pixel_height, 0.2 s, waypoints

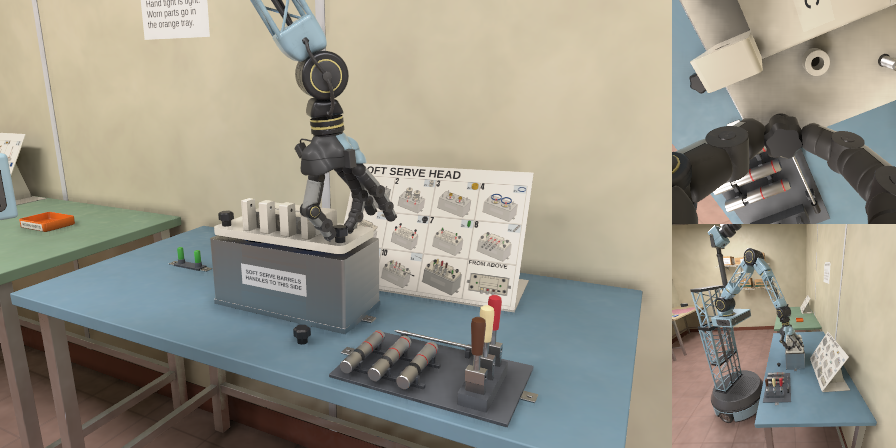R -1 280 1012, 9 99 7, 80 -11 59, 22, tips 0 -25 175, 30 103 173, 0 21 177, -30 103 173. Base. Camera 486, -1 26 96, 100 3 0

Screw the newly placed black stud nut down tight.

R338224207499558500486t500526489i500495503m500464481r500493503 B500500500
